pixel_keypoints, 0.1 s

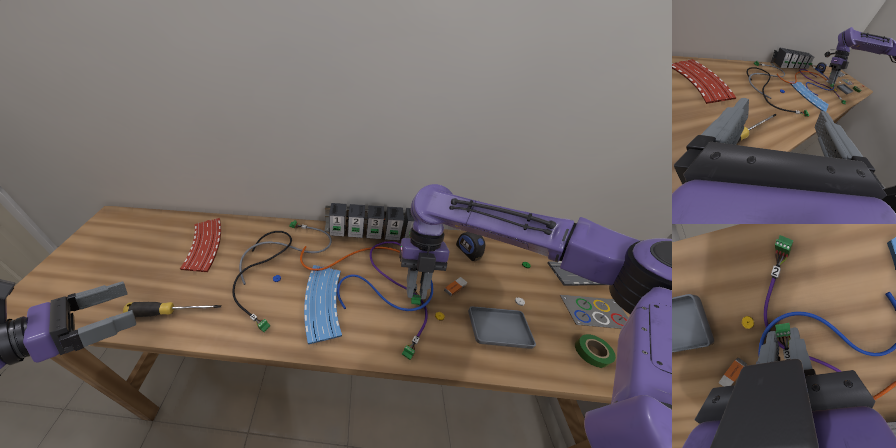R 187 155 675, -4 92 39, -99 -8 8, 19. L -398 149 542, 76 -24 60, 64 35 -68, 94. Base. Camera 1414, 0 -74 -67

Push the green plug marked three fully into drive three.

R583500424577573443569572440 L198662500 B500500500
